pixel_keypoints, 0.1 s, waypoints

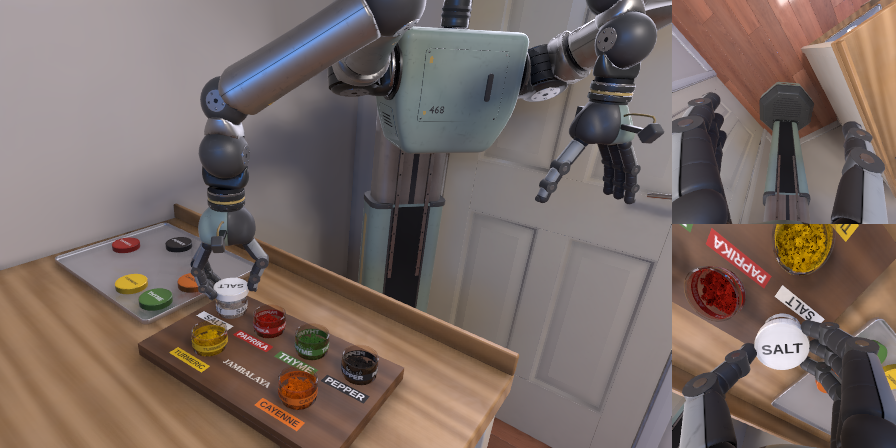R -187 104 801, -6 92 39, -99 0 -14, 56, tips 0 -39 145, 23 27 147, 0 34 147, -23 25 147. L 411 -54 756, -5 92 39, -97 5 -23, 126, tips 0 76 145, 23 -74 147, 0 -74 147, -23 -74 147. Base. Camera 502, 5 -92 -39

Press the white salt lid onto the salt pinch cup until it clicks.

R391499505411591503376592505t500514498i500491498m500494499r500493498 L764342500707453500780448500 B500500500
